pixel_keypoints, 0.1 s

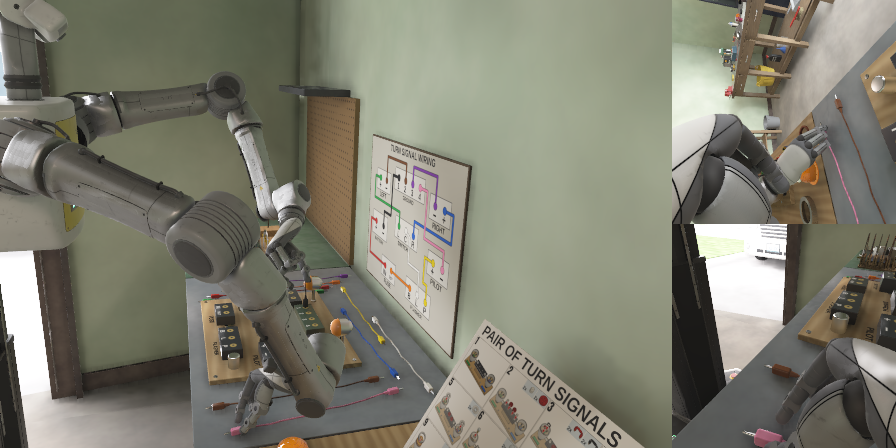R -183 386 1048, -49 87 2, -42 -26 87, 9, tips 16 33 135, 17 68 136, 7 47 80, -11 43 71. L -89 131 1243, 50 83 -26, 67 -18 72, 21, tips 14 -25 134, 16 -77 135, 7 -47 80, -11 -43 72. Base. Camera 680, 3 -96 -27

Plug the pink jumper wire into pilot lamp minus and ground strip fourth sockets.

R435718500406802504403792497t501505500i500495500m499500500r500500501 L437518501466580499456585503t500500500i500500500m500500500r500500499 B500500500
